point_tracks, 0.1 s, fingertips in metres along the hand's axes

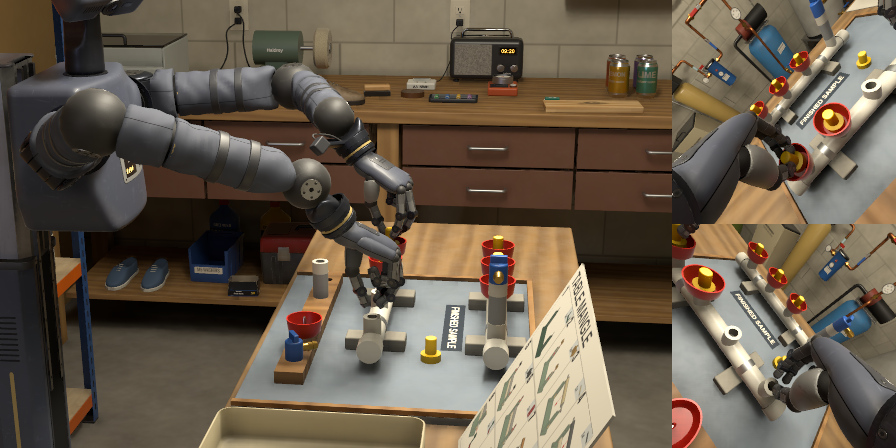R 56 114 1721, 1 95 30, 97 -9 24, 6, tips 15 36 124, 24 57 125, 6 57 125, -10 40 66, -22 39 60. L 95 9 1988, 6 95 30, -90 -8 42, 9, tips 15 -34 124, 24 -58 125, 6 -59 125, -10 -42 56, -22 -42 51. Camera 1600, -1 -95 -30
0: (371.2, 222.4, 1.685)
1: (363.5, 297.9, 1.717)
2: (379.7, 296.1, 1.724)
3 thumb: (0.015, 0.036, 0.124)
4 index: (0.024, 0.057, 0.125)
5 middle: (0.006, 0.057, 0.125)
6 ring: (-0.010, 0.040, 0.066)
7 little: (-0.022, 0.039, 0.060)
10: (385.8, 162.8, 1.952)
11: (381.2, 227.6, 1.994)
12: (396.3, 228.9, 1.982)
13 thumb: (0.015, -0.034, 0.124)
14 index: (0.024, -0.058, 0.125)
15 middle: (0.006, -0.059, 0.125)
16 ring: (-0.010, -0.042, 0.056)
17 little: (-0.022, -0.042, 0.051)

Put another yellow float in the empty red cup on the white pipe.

0: (371.2, 222.4, 1.685)
1: (363.4, 297.9, 1.717)
2: (379.7, 296.1, 1.724)
6 ring: (-0.010, 0.040, 0.067)
7 little: (-0.021, 0.039, 0.060)
10: (385.3, 167.2, 1.954)
11: (383.1, 232.0, 1.995)
12: (393.5, 232.9, 1.986)
13 thumb: (0.017, -0.045, 0.121)
14 index: (0.023, -0.051, 0.123)
15 middle: (0.006, -0.055, 0.123)
16 ring: (-0.010, -0.042, 0.057)
17 little: (-0.021, -0.041, 0.051)
